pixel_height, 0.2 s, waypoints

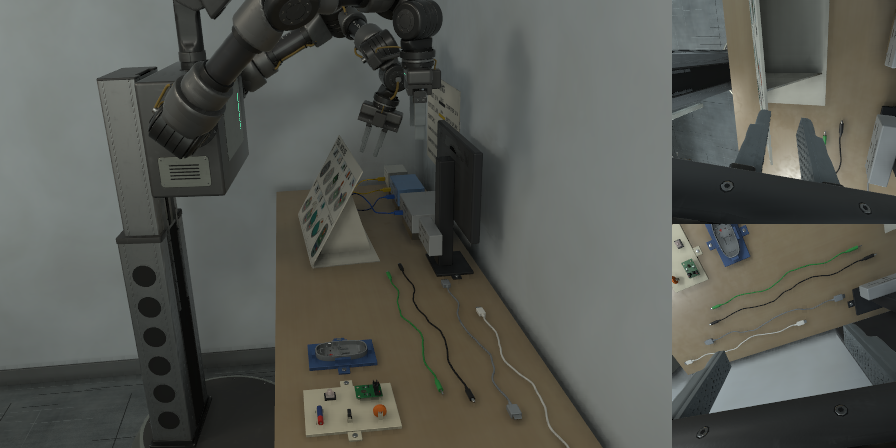R 152 301 1291, 0 100 0, 3 0 100, 110. L 71 453 1695, -33 94 5, 93 33 -14, 27. Base. Camera 755, -2 37 93, 100 4 0

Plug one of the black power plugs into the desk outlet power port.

R416126454500500500500 L369149302500500500500 B484501437
